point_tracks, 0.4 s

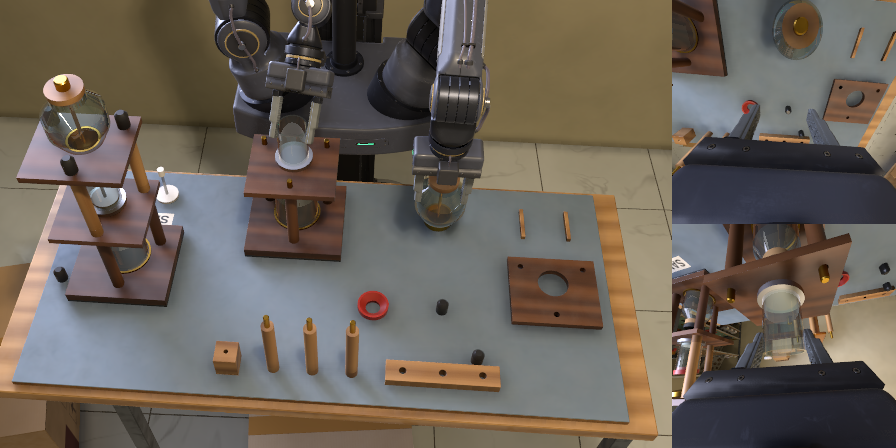R -79 -160 1389, -16 97 15, 97 19 -15, 56. L 181 -51 1341, 0 60 80, 100 6 -5, 67. Base. Camera 1280, 0 -60 -80
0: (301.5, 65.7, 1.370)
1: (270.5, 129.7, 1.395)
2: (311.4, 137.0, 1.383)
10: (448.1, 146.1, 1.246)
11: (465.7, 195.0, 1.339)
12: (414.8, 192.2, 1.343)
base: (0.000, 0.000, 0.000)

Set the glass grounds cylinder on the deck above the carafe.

0: (301.5, 66.3, 1.372)
1: (266.8, 129.6, 1.397)
2: (315.2, 138.1, 1.384)
10: (448.1, 146.0, 1.246)
11: (465.8, 194.8, 1.339)
12: (414.8, 192.1, 1.343)
